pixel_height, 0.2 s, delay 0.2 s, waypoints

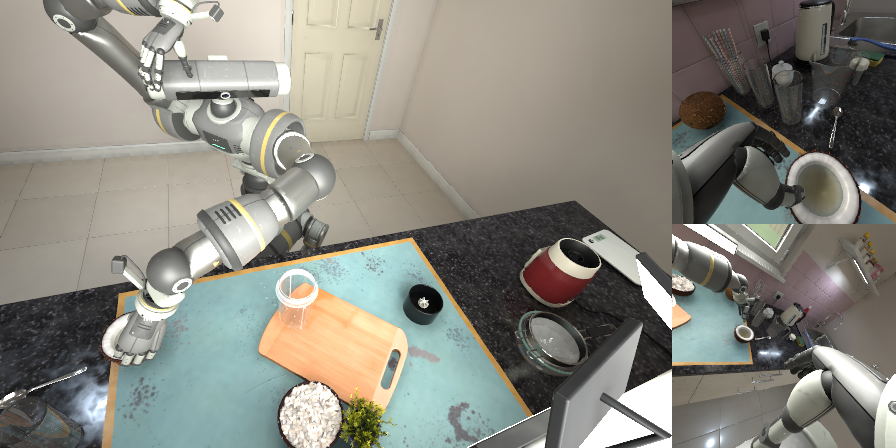R -324 320 738, 0 100 0, -42 0 -91, 81, tips 13 -10 103, 18 89 104, 3 90 105, -11 90 102, -24 88 86. L -301 619 282, -41 85 34, 15 -30 94, 38, tips 13 -14 105, 17 -64 105, 3 -65 105, -10 -65 102, -23 -67 92. Camera 754, 9 70 71, 99 -14 0

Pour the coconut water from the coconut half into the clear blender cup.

R172079433500500500500 L109346120502510508500t500500500i500500500m500500501r500500500l500499500
